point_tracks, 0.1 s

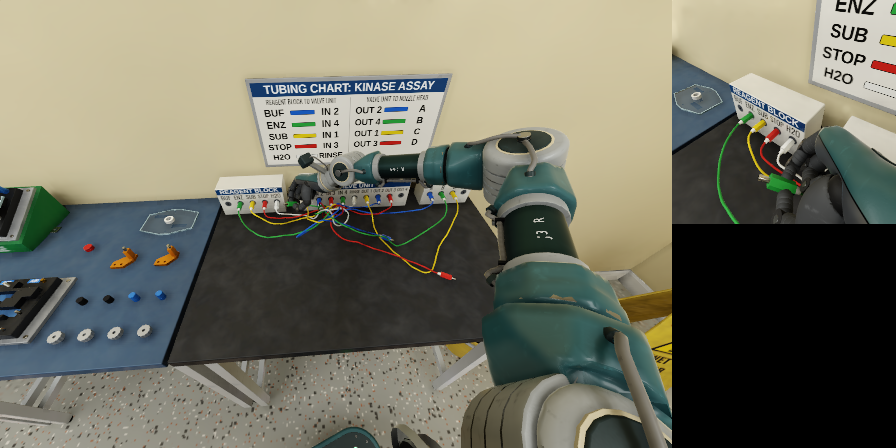R -125 -47 706, -51 76 40, -44 -63 64, 0, tips 16 36 105, 18 57 108, 7 45 63, -10 43 56, -22 42 51. Base. Head -24 46. Camera 595, 0 -69 -72
0: (311.0, 170.7, 0.658)
1: (292.3, 208.5, 0.699)
2: (290.0, 204.4, 0.712)
3: (0.016, 0.036, 0.105)
4: (0.018, 0.057, 0.108)
5: (0.007, 0.045, 0.063)
6: (-0.010, 0.043, 0.056)
7: (-0.022, 0.042, 0.051)
base: (0.000, 0.000, 0.000)
head: (-0.416, 0.803)

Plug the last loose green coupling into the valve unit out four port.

0: (309.0, 170.8, 0.655)
1: (290.6, 208.9, 0.696)
2: (288.3, 204.8, 0.709)
3: (0.021, 0.056, 0.094)
4: (0.023, 0.036, 0.092)
